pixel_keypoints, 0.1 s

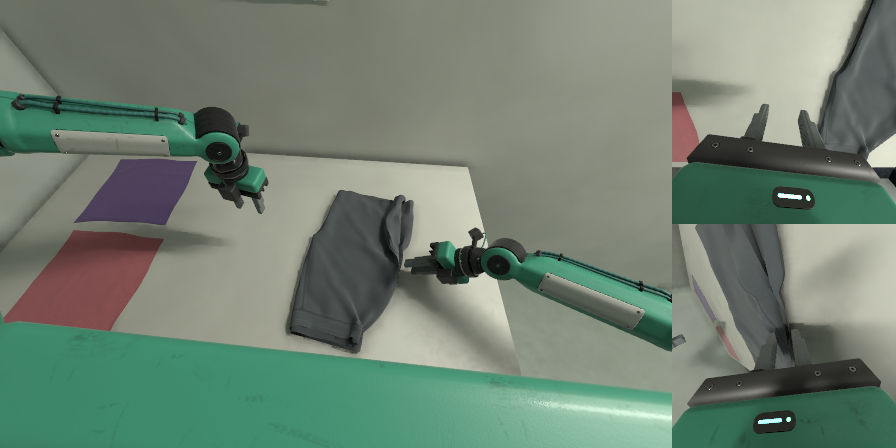R 196 109 707, -69 19 70, 64 61 46, 22. L -202 -44 649, 0 51 86, 96 24 -14, 44. Base. Head 6 54. Camera 1483, 0 -58 -82

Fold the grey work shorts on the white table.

R626545473574548481585565483 L397419500 B500500500 E500500
